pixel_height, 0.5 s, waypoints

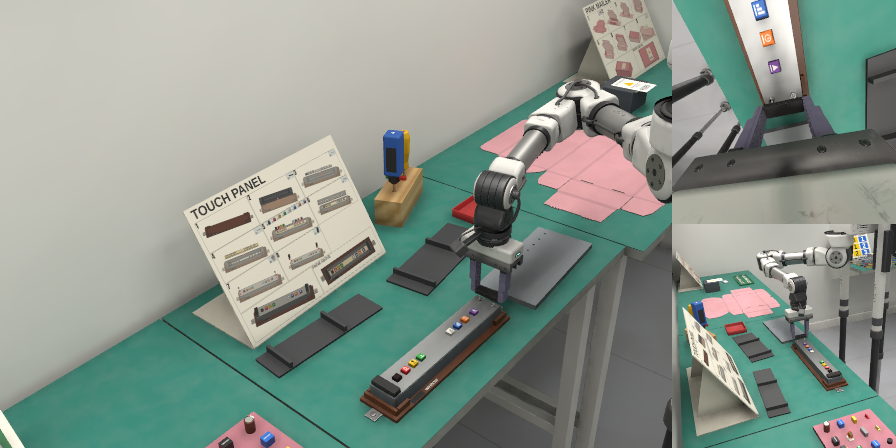R 249 854 1135, 0 100 0, -73 0 69, 51. Base. Camera 919, -3 52 86, 100 6 0

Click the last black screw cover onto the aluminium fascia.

R485294057500500500490 B500500500
